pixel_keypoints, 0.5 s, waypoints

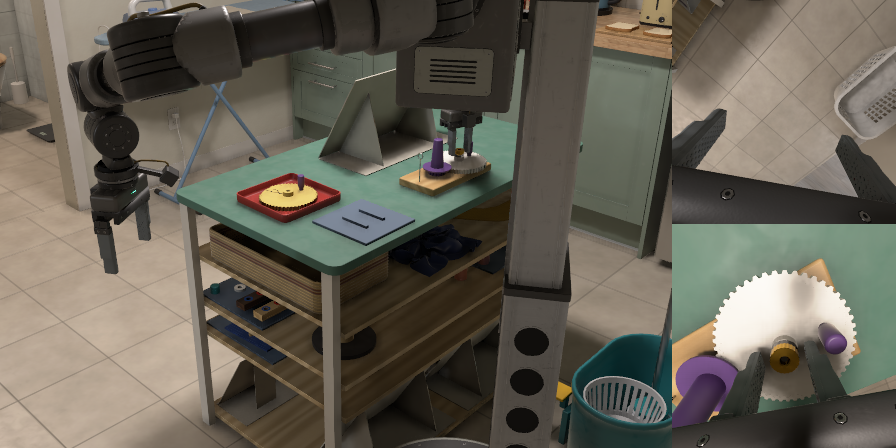R 342 -206 2181, 1 90 44, 87 -22 43, 40. L -348 42 1318, 1 90 44, -23 43 -87, 110. Base. Camera 846, -1 -90 -44

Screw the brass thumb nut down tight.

R624326500624394493619383506 L284438500 B500500500
